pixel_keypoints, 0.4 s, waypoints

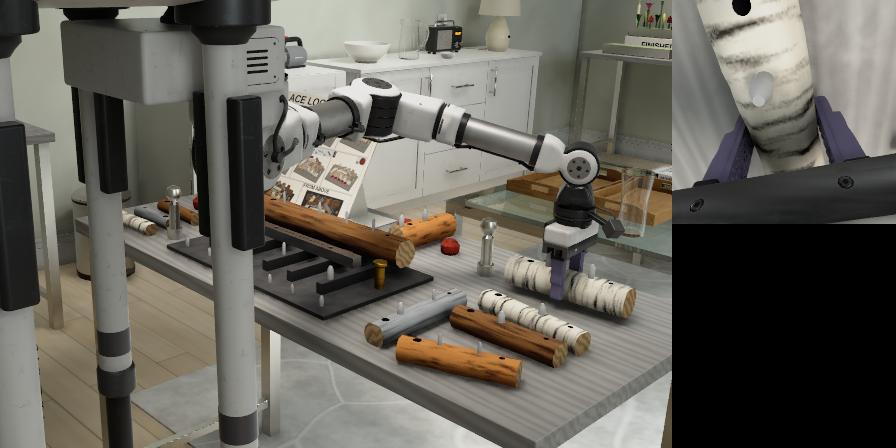R 402 111 1453, -2 95 31, -68 21 -71, 51. Base. Camera 565, 2 -95 -30

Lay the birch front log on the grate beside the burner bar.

R704434493699525494696541491 B500500500
